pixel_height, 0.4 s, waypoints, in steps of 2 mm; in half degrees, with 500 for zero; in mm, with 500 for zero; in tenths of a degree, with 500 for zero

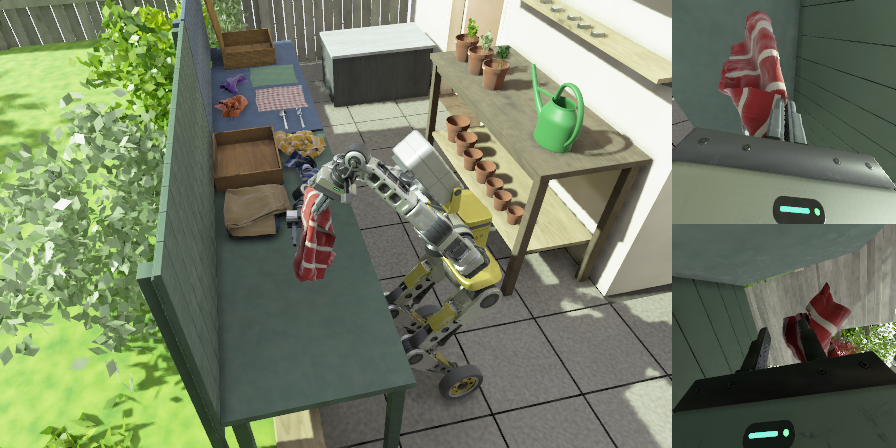R -148 1140 1193, 2 26 -97, 100 0 3, 40. L -78 873 1046, -55 84 0, -84 -55 5, 3. Base. Camera 2112, -2 66 75, 100 3 0

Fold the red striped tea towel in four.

R299249491500487500500 L316209619500500500502 B500500499
